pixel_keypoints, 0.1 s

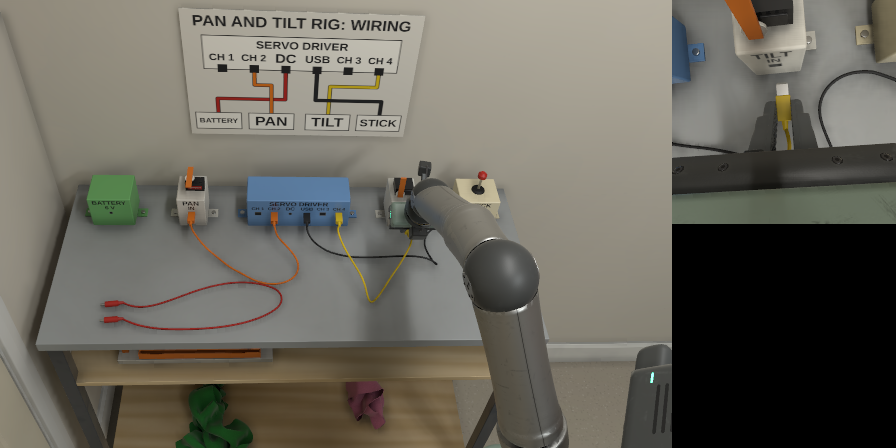R 156 7 1487, -8 24 97, 100 1 8, 14. Camera 1154, 7 -67 -74

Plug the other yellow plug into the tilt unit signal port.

R579482506561502506574502506
